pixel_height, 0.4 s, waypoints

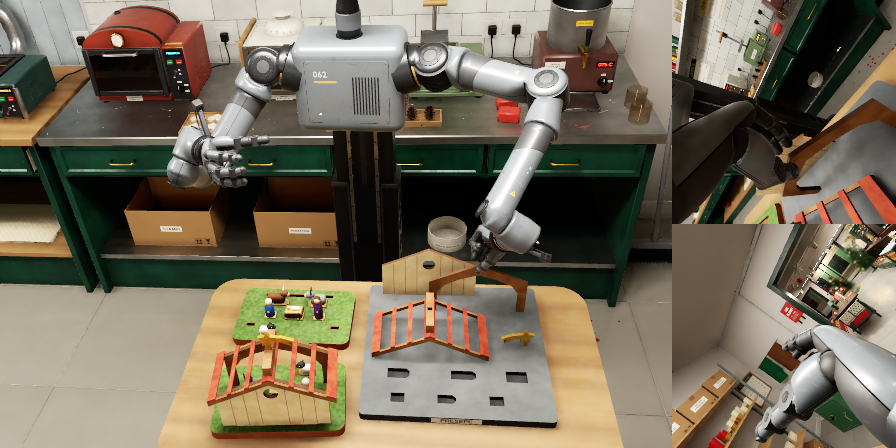R -210 649 1096, 94 -17 -29, -31 -13 -94, 96, tips 17 -13 122, 29 106 123, 6 107 125, -18 107 121. L 272 1070 1224, -40 91 8, -11 4 -99, 22, tips 17 -27 124, 25 -66 125, 6 -66 125, -13 -40 67. Base. Camera 1251, -4 60 80, 100 7 0

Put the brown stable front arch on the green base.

R250151603 L478266162499500500499t500500500i500500499m500500500r500500500
